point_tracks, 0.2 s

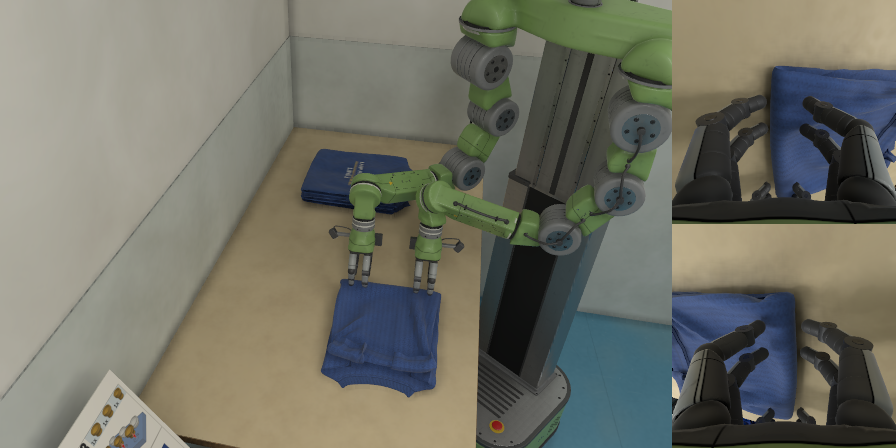R 65 144 1588, -5 91 42, 16 -41 90, 39, tips 19 -28 146, 18 28 146, -18 28 147, -18 -28 147. L 235 162 1566, -5 91 42, -16 41 -90, 40, tips 18 28 146, 18 -28 147, -18 -28 147, -18 28 146. Base. Camera 1130, 1 -79 -61
0: (361.5, 236.3, 1.538)
1: (357.3, 281.1, 1.562)
2: (359.9, 270.5, 1.615)
3: (0.019, -0.028, 0.146)
4: (0.018, 0.028, 0.146)
5: (-0.018, 0.028, 0.147)
6: (-0.018, -0.028, 0.147)
10: (427.7, 243.4, 1.516)
11: (422.1, 288.7, 1.539)
12: (422.6, 277.7, 1.593)
13: (0.018, 0.028, 0.146)
14: (0.018, -0.028, 0.147)
15: (-0.018, -0.028, 0.147)
16: (-0.018, 0.028, 0.146)
base: (0.000, 0.000, 0.000)

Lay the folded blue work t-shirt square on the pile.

0: (361.4, 238.9, 1.544)
1: (357.0, 283.6, 1.566)
2: (359.8, 273.0, 1.620)
5: (-0.018, 0.028, 0.146)
6: (-0.018, -0.028, 0.146)
10: (428.2, 246.9, 1.520)
11: (422.6, 292.1, 1.543)
12: (423.1, 280.8, 1.597)
13: (0.018, 0.028, 0.147)
16: (-0.018, 0.028, 0.147)
